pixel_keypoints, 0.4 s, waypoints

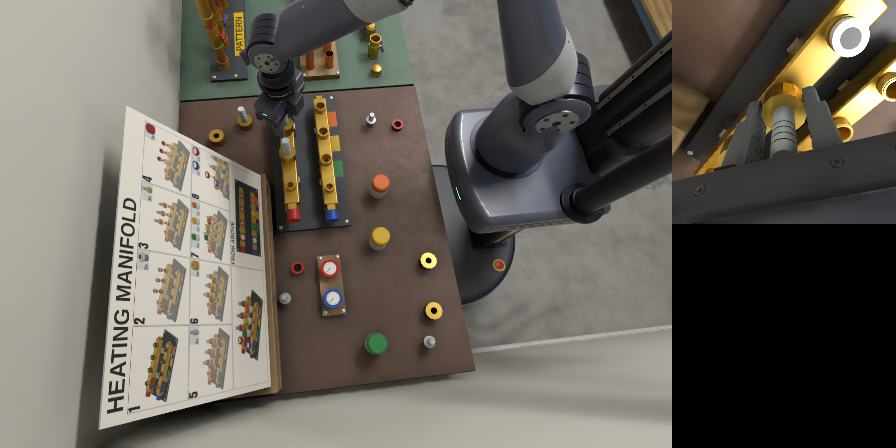R -112 -219 799, -3 32 95, 47 -83 29, 34. Base. Camera 801, 3 -31 -95

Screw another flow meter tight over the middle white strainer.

R441296499438352507459348492 B500500500
